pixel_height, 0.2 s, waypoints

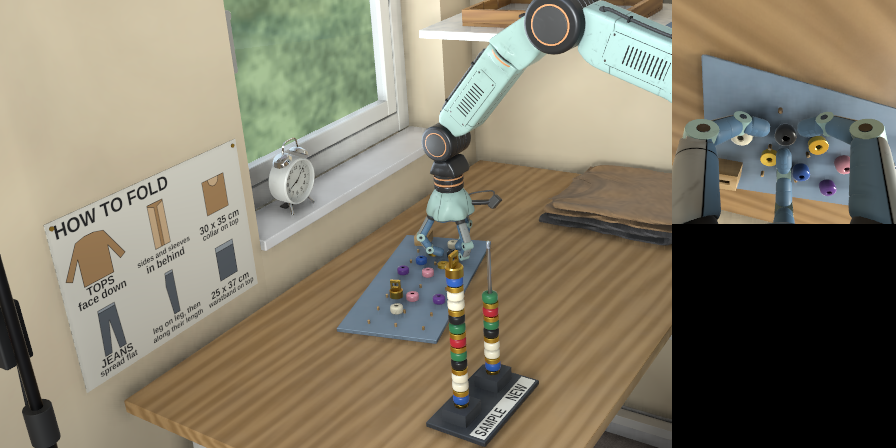R 160 803 1627, 0 100 0, -60 0 -80, 35, tips 0 -25 132, 22 12 132, -22 13 132. Base. Camera 817, -4 40 92, 99 10 0

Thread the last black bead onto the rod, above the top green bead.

R452257007500500500499t500501500i500500500m500500501 B500500500
